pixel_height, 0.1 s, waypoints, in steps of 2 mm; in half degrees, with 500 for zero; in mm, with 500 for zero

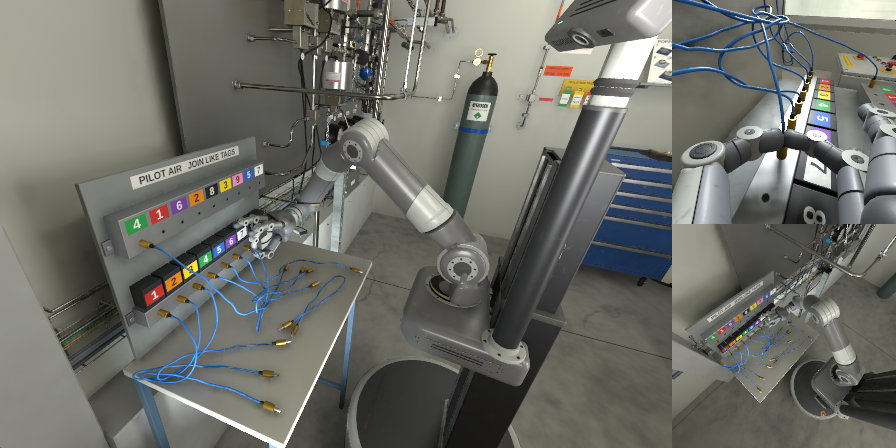R -225 502 798, -53 27 -80, -9 -96 -26, 0, tips 0 -12 159, 30 94 176, 0 8 161, -30 95 176. Camera 1353, 3 45 89, 100 -6 0

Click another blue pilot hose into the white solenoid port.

R253248426499502500500t500496497i500520489m500502495r500517491
